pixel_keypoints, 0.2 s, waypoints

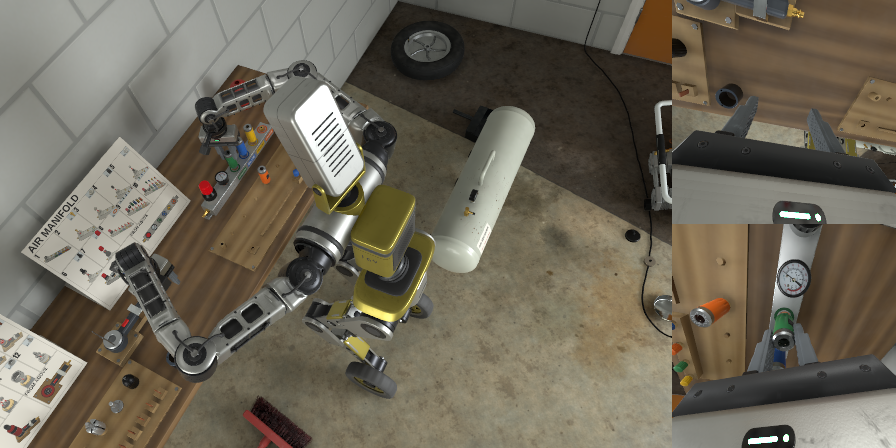R -341 -220 1717, 12 49 86, -99 1 14, 27. L -452 184 1438, 12 50 86, 46 -80 40, 70. Base. Camera 2234, -12 -50 -86

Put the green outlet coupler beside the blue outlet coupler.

R381360501395398500391394501 L312573500 B500500500
